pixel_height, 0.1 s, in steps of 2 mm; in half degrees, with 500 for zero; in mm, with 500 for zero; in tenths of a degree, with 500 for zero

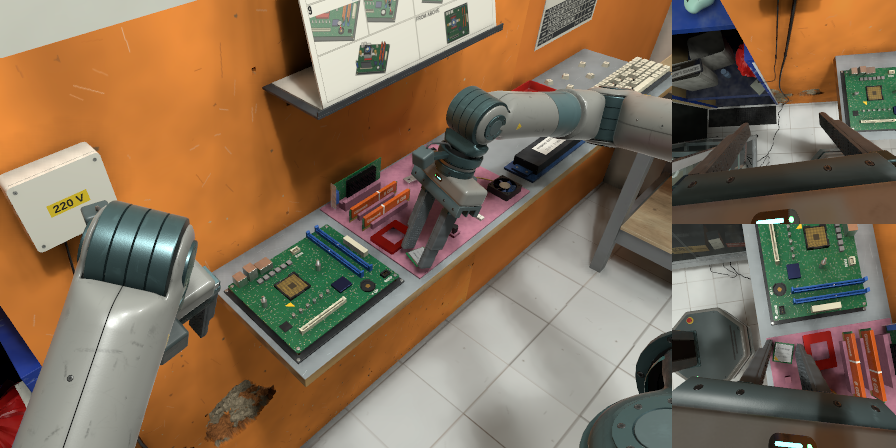R 128 654 662, -28 95 -14, -43 0 90, 43. L -227 522 353, -28 93 25, 67 0 74, 128. Base. Camera 1533, -2 66 75, 100 2 0

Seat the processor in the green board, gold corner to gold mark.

R417250440500500500479 L149361506500500500500 B500500500
